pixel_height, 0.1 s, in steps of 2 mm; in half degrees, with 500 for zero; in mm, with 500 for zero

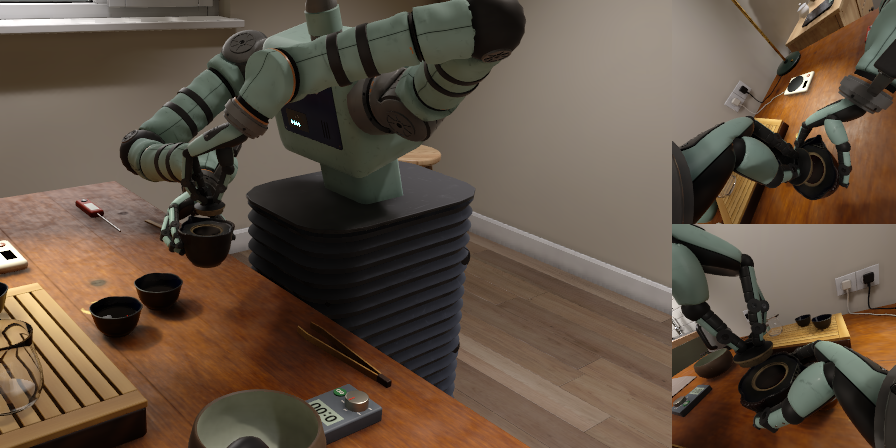R -172 422 1043, 54 42 -73, -80 0 -59, 68, tips 13 -1 104, 18 83 106, 3 77 105. L -166 351 1036, 0 100 0, 99 0 11, 5, tips 13 -27 104, 21 -44 106, 5 -46 106. Camera 1276, 2 35 94, 100 -5 0

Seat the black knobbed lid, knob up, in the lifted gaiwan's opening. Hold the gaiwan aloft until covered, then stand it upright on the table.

R204238428500500500485t502516500i500493501m500495500 L206201457500500501495t502485495i497509496m500506497
